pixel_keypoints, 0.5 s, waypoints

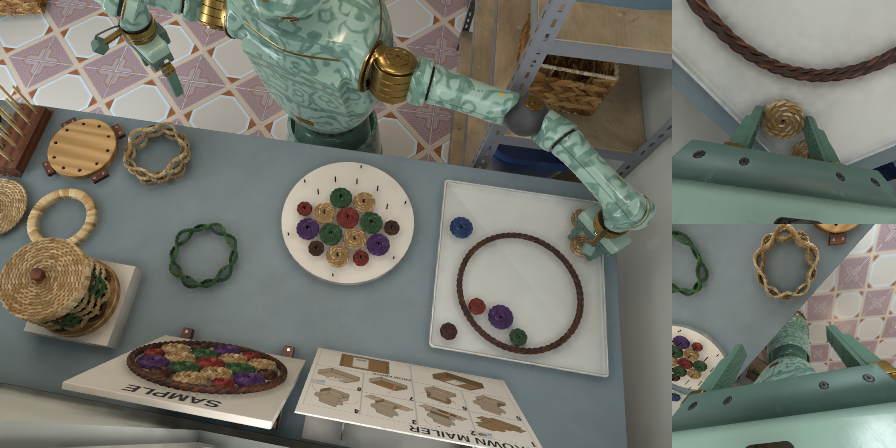R -390 -334 1090, 1 41 91, -68 -66 30, 110. L 605 53 1191, 1 40 92, -53 -78 34, 56. Base. Camera 1140, -1 -40 -92

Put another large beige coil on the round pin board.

R307216500 L767496447733509452751545452 B500500500
